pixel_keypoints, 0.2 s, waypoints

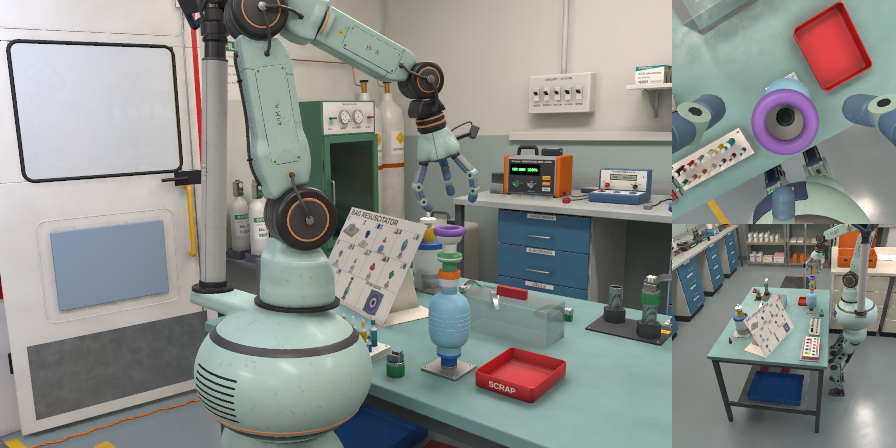R 241 -57 1243, 29 92 28, -20 34 -92, 86, tips 0 -51 146, 44 26 146, -44 25 146. Base. Camera 1342, -3 -98 -18

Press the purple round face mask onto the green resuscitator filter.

R591372494612435497613462499t500499500i500501500m499500500 B500500500
